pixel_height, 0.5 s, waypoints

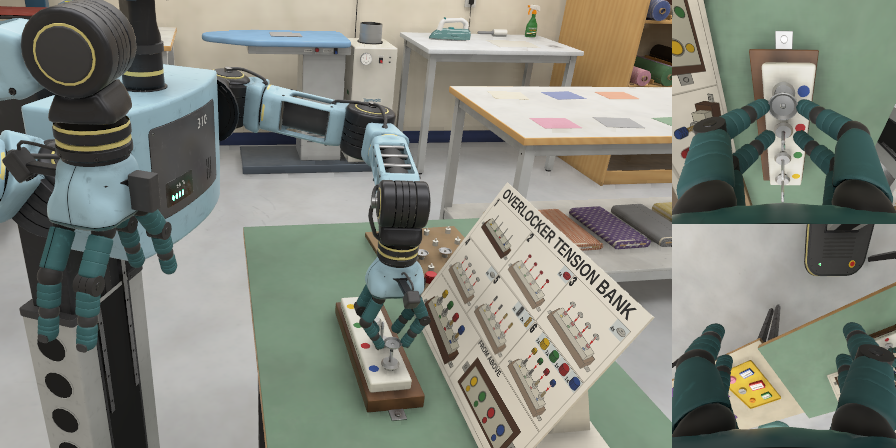R -191 312 481, 0 100 0, 28 0 96, 112, tips 19 -66 131, 19 66 131, -19 66 131, -19 -66 131. L 110 564 783, 0 100 0, -98 0 -18, 25, tips 18 19 131, 19 -21 131, -19 -17 130, -19 18 130. Base. Camera 660, 2 44 90, 100 -5 0

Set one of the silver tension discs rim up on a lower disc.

R113290348500500500500 L387345070500500500485t500498499i500502499m500500500r500500500 B500500500
